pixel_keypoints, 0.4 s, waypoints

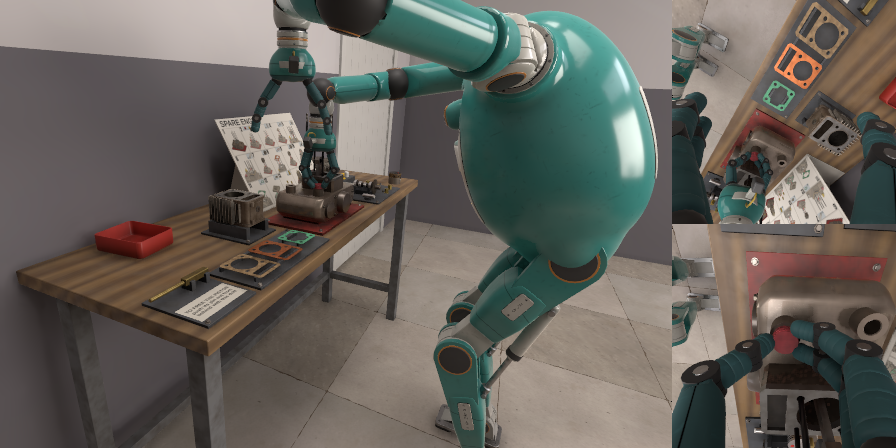R -47 -113 1105, -4 94 33, -94 -14 31, 14, tips 0 -17 145, 12 14 146, -12 15 146. L -90 -201 829, -4 94 34, -100 -1 -9, 126, tips 0 75 145, 12 -74 147, -12 -74 147. Base. Camera 1063, 4 -94 -33

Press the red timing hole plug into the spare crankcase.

R483367498490434497475432499t500498500i500502500m500502500 L456259500t500500500 B500500500
